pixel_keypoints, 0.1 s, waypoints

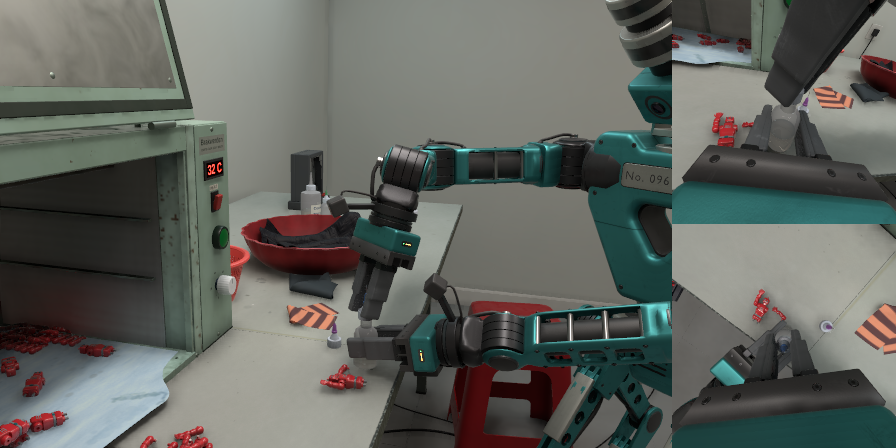R 43 121 834, -28 96 6, -52 -21 83, 22. L 39 175 850, -89 9 45, 43 -20 88, 34. Camera 1150, 1 -97 -23

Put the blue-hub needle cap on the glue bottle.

R549509501533632504519620499 L602674500531664497519682503
